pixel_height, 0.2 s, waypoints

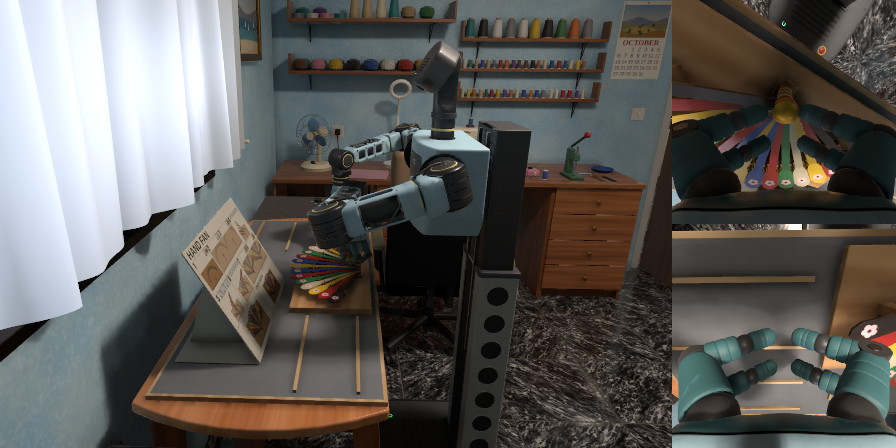R 20 550 1631, 0 100 0, -3 0 -100, 13, tips 19 -15 109, 19 14 109, -19 15 109, -19 -15 109. L 54 584 1338, 0 100 0, 45 0 -89, 27, tips 19 21 109, 19 -22 109, -19 -21 109, -19 21 109. Base. Camera 662, 0 32 95, 100 -1 0

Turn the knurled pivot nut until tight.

R340220113500500500501t500500500i500500500m500500500r500501500 L355264078500420500499t500500500i500500500m500500500r500500500 B500500500
